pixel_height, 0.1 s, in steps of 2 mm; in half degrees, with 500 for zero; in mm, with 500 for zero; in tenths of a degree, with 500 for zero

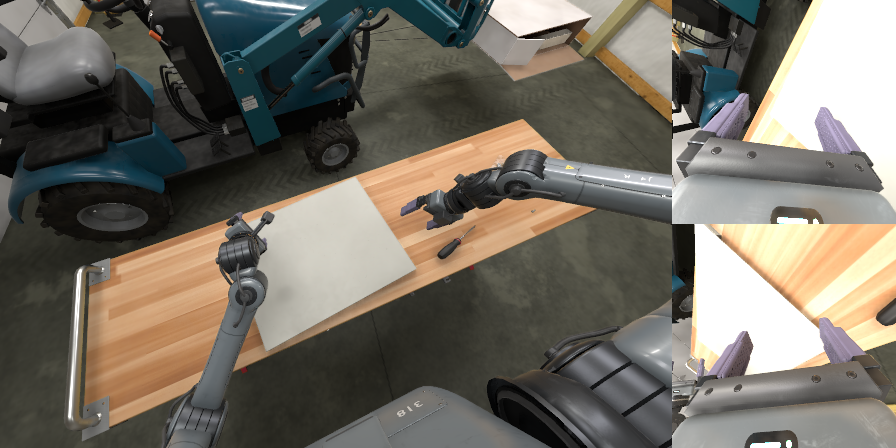R 252 622 301, -41 91 10, 87 42 -26, 94. L -260 626 264, -25 76 60, 56 62 -54, 94. Base. Camera 1733, 0 91 41, 100 0 0

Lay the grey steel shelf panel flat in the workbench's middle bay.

R415217552503501506500 L249235550506514510500 B500500500
